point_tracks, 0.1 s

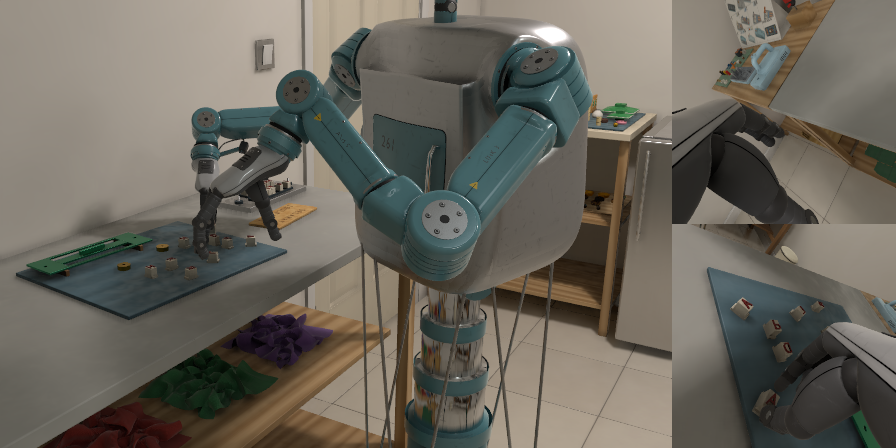R -277 -7 1713, 0 95 30, 4 30 -95, 10, tips 15 29 124, 15 64 126, 6 44 74. L -140 23 1103, 0 95 31, 84 -17 52, 96, tips 15 12 123, 21 -106 124, 4 -106 125. Base. Camera 1406, 0 -95 -31
0: (208.3, 167.6, 1.676)
1: (211.7, 217.9, 1.727)
2: (210.2, 221.9, 1.699)
3: (0.015, 0.029, 0.124)
4: (0.015, 0.064, 0.126)
5: (0.006, 0.044, 0.074)
10: (234.6, 157.5, 1.066)
11: (273.5, 232.1, 1.133)
12: (200.4, 246.3, 1.073)
13: (0.015, 0.012, 0.123)
14: (0.021, -0.106, 0.124)
15: (0.004, -0.106, 0.125)
base: (0.000, 0.000, 0.000)

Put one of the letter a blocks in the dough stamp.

0: (208.3, 171.1, 1.679)
1: (211.7, 221.7, 1.727)
2: (210.5, 224.9, 1.704)
3: (0.015, 0.033, 0.124)
4: (0.015, 0.058, 0.126)
5: (0.006, 0.043, 0.074)
